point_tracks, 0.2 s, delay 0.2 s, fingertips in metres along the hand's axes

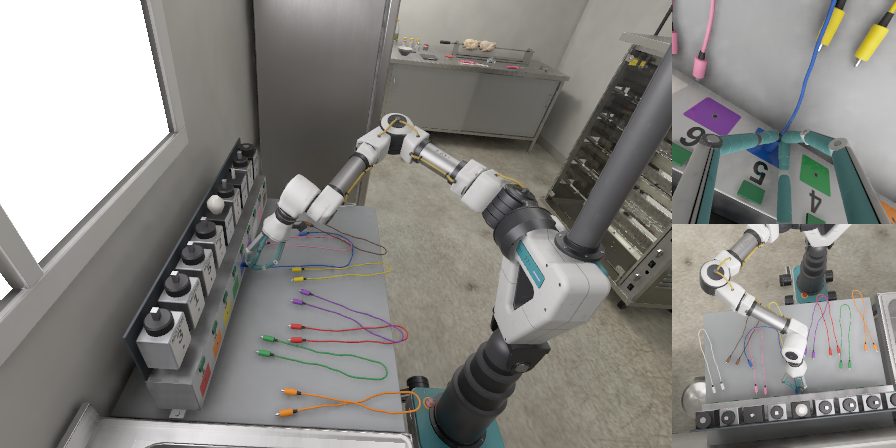R -244 123 1001, -53 69 50, 6 61 -79, 2, tips 0 -14 198, 5 0 200, -3 2 200. Base. Camera 781, 9 -78 -61
0: (270.2, 237.4, 0.942)
1: (253.3, 261.9, 1.010)
2: (252.3, 267.2, 0.993)
3 thumb: (0.000, -0.014, 0.198)
4 index: (0.005, 0.000, 0.200)
5 middle: (-0.003, 0.002, 0.200)
base: (0.000, 0.000, 0.000)

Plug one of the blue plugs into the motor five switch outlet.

0: (271.1, 237.7, 0.942)
1: (253.9, 261.7, 1.012)
2: (252.8, 268.0, 0.991)
3 thumb: (0.000, -0.008, 0.197)
4 index: (-0.008, -0.005, 0.195)
5 middle: (0.009, -0.005, 0.195)
